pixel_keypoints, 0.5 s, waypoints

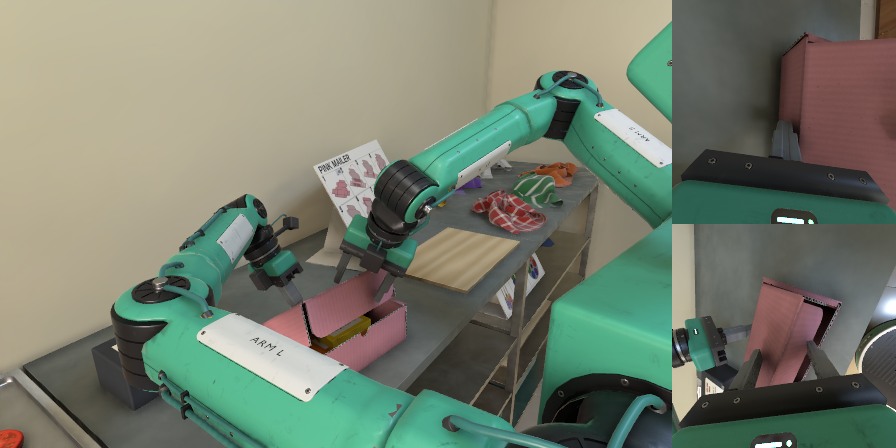R 41 105 797, -29 73 62, 90 42 -7, 66. L -69 164 890, 49 84 24, 56 -10 -82, 0. Base. Camera 501, -4 -94 -33

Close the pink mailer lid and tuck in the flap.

R540527522505604508550623498 L432550501467626497461625503 B500500499
